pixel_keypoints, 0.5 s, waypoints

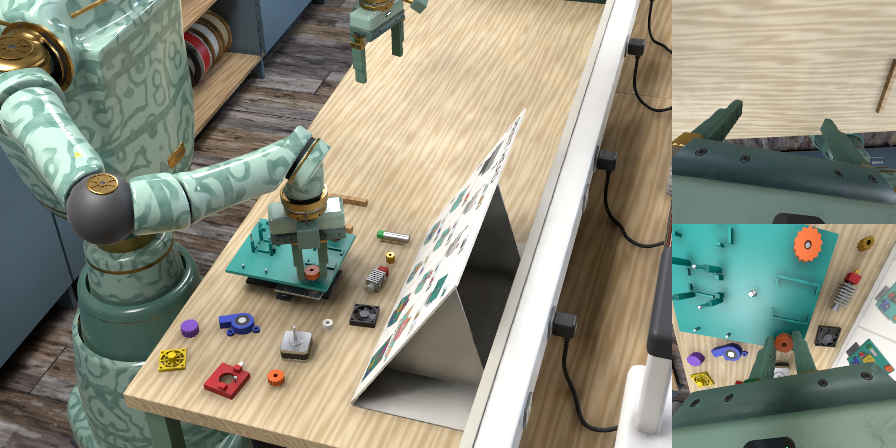R -37 70 1514, 6 79 62, 99 -10 3, 24. L 83 -307 1863, 7 79 61, -60 52 -61, 110. Base. Camera 1055, -6 -79 -61

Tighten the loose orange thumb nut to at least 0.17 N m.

R468475500469558507480575491 L539172500522280500561238500 B500500500
